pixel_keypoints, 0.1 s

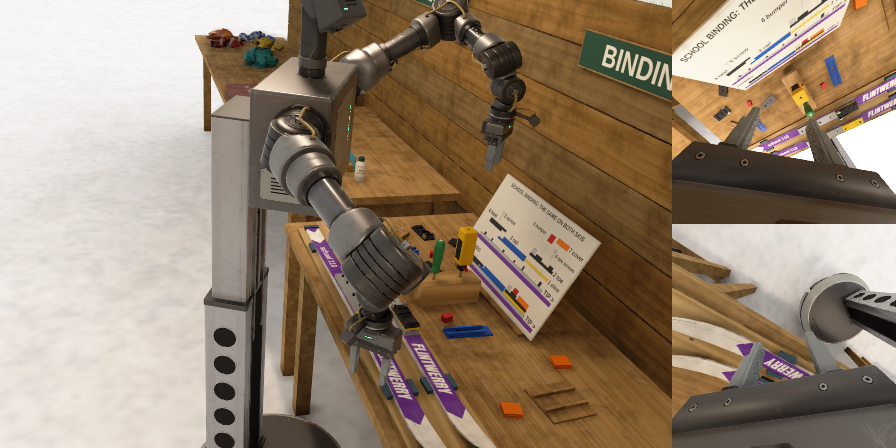R 69 316 1381, -8 90 44, -88 -27 39, 58. L 432 -170 1790, -8 90 44, -48 35 -80, 64. Base. Camera 1836, 8 -90 -44

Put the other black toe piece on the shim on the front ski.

R537650500 L652359535638425536650414533 B500500500
